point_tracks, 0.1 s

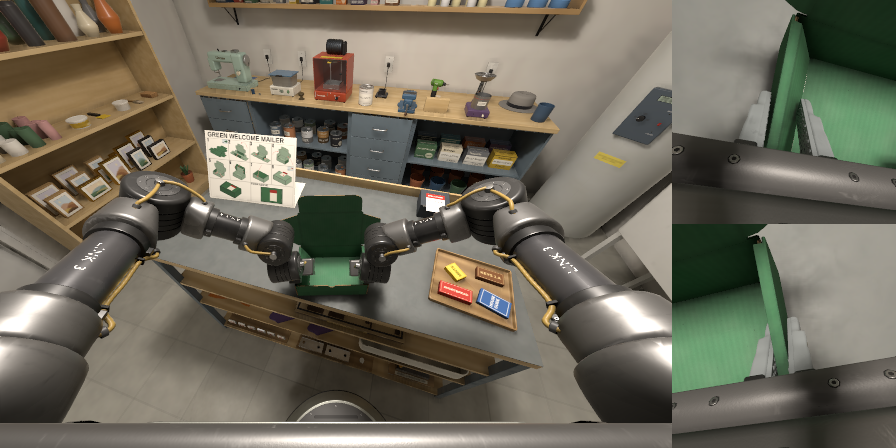R 96 152 776, -1 19 98, 100 -2 1, 9. L -116 150 759, 4 21 98, 100 -6 -3, 28. Base. Head 0 47. Camera 702, 0 -68 -73
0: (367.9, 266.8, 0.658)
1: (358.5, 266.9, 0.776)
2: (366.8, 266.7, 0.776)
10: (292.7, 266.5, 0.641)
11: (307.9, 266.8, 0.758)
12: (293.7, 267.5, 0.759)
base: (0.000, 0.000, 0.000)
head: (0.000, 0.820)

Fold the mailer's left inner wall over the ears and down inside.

0: (367.9, 267.4, 0.658)
1: (359.4, 266.7, 0.776)
2: (365.2, 266.6, 0.776)
10: (298.3, 268.9, 0.654)
11: (306.8, 268.2, 0.774)
12: (292.8, 267.6, 0.768)
